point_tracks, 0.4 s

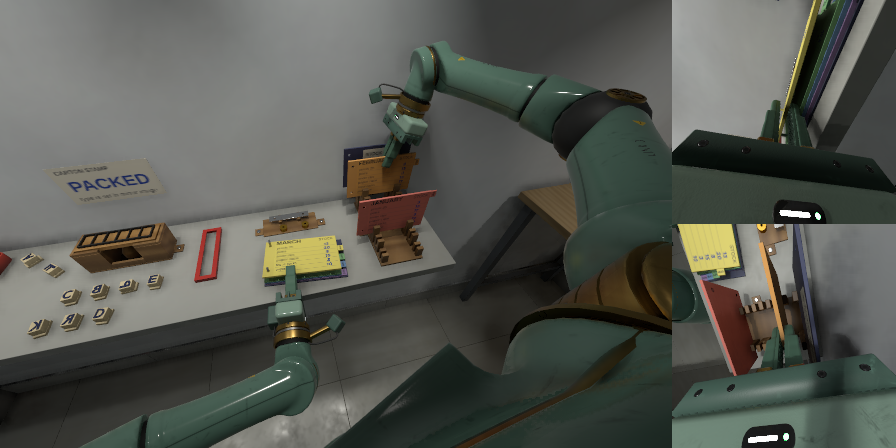R 125 -157 627, -29 71 64, -23 -70 68, 4. L -99 111 557, -14 -71 69, 0 70 72, 12. Base. Head -33 46. Camera 513, 0 -70 -72
0: (408.0, 112.0, 0.550)
1: (387.1, 162.6, 0.618)
2: (383.5, 157.4, 0.635)
10: (291.8, 326.9, 0.474)
11: (291.3, 276.9, 0.569)
12: (289.4, 268.8, 0.546)
base: (0.000, 0.000, 0.000)
head: (-0.584, 0.799)

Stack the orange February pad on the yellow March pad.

0: (403.9, 82.2, 0.502)
1: (381.4, 140.1, 0.572)
2: (378.3, 135.9, 0.586)
10: (301.5, 342.7, 0.453)
11: (299.2, 287.2, 0.546)
12: (297.6, 279.5, 0.522)
